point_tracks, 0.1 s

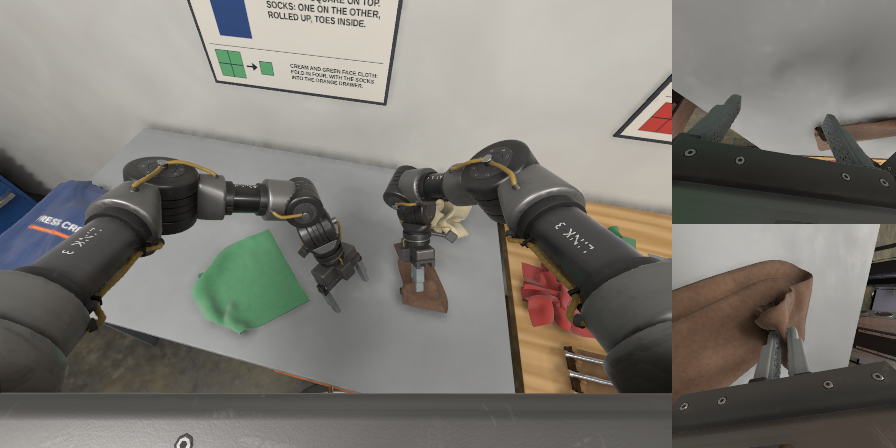R 217 162 752, 9 96 27, 11 25 -96, 10. L 36 172 717, 38 77 51, 67 -61 43, 100. Base. Head 0 54. Camera 1561, 0 -58 -81
0: (416.0, 241.6, 0.720)
1: (414.6, 281.6, 0.766)
2: (418.9, 286.8, 0.738)
10: (331.2, 257.0, 0.656)
11: (364.1, 274.6, 0.742)
12: (333.5, 308.1, 0.691)
base: (0.000, 0.000, 0.000)
head: (0.001, 0.950)

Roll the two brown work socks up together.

0: (415.8, 240.0, 0.722)
1: (413.4, 278.9, 0.775)
2: (419.9, 286.3, 0.733)
head: (0.002, 0.949)
